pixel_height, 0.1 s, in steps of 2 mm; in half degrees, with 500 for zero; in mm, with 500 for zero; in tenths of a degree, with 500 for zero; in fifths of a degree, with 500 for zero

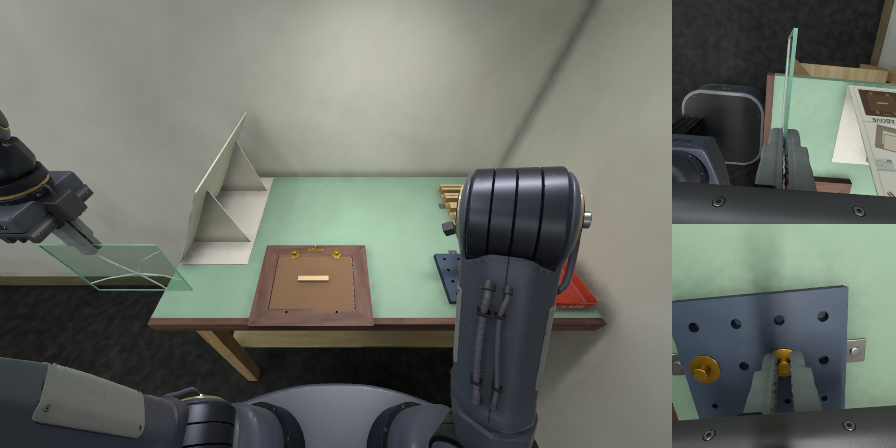R 347 562 382, 1 100 -1, 0 1 100, 11. L -434 340 275, 0 100 0, 0 0 100, 2. Base. Head 0 46. Camera 1451, 0 72 70, 100 0 0

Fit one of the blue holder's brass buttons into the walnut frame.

R464264448500500500489 L088245556500500500498 B500500500 E501500
